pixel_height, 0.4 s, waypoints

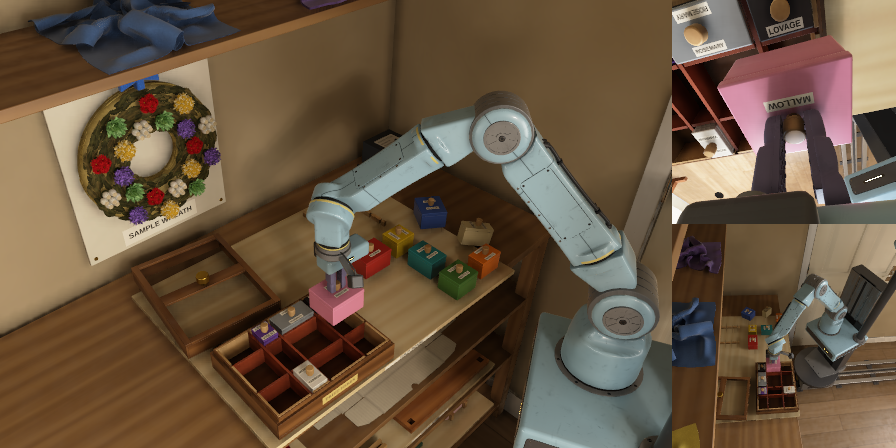R -4 855 925, 1 100 0, 77 -1 64, 14. Camera 1015, 0 60 80, 100 0 0

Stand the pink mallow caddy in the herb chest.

R308307146501499500486
